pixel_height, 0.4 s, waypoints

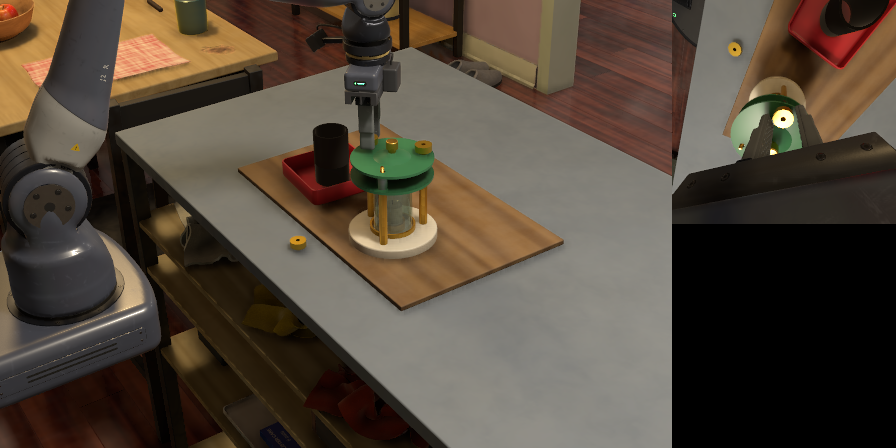R 23 678 1358, 0 100 -1, 23 1 97, 32. Base. Camera 842, -2 52 85, 100 4 0

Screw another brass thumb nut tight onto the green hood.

R369134165500499500468 B500500500
